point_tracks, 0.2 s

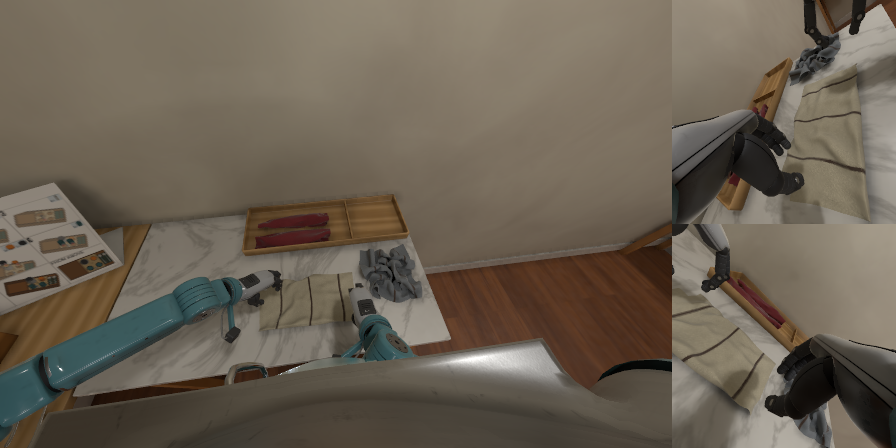R 53 223 591, -2 46 89, -11 -88 45, 36, tips 15 22 124, 21 72 125, 4 72 125. L -191 199 636, 0 56 83, -64 63 -43, 39, tips 15 -20 124, 21 -74 125, 4 -74 125. Base. Camera 1543, 0 -61 -79
0: (360.6, 300.6, 0.484)
1: (356.8, 318.8, 0.578)
2: (353.6, 296.6, 0.603)
3: (0.015, 0.022, 0.124)
4: (0.021, 0.072, 0.125)
5: (0.004, 0.072, 0.125)
10: (255.3, 277.9, 0.536)
11: (259.4, 301.2, 0.623)
12: (275.5, 285.2, 0.648)
13: (0.015, -0.020, 0.124)
14: (0.021, -0.074, 0.125)
15: (0.004, -0.074, 0.125)
base: (0.000, 0.000, 0.000)

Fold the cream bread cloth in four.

0: (360.7, 300.4, 0.484)
1: (356.9, 318.7, 0.578)
2: (353.6, 296.4, 0.604)
3: (0.015, 0.021, 0.124)
10: (258.2, 272.9, 0.550)
11: (260.5, 295.8, 0.638)
12: (278.5, 282.6, 0.660)
14: (0.021, -0.075, 0.125)
